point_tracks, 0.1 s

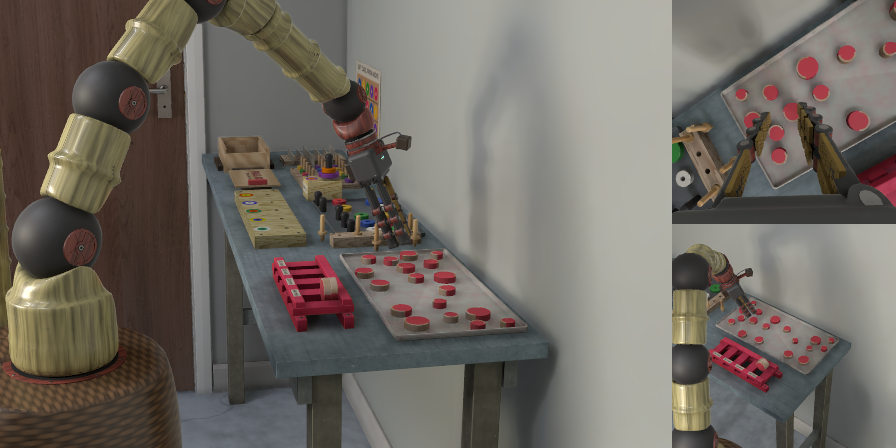R 125 15 1909, 39 89 22, -30 35 -89, 41. Base. Camera 600, 1 -96 -27
0: (375.3, 174.9, 1.883)
1: (402.7, 224.9, 1.936)
2: (395.0, 236.1, 1.882)
base: (0.000, 0.000, 0.000)

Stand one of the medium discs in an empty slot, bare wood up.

0: (397.5, 174.0, 1.914)
1: (414.2, 227.7, 1.967)
2: (401.4, 237.1, 1.917)
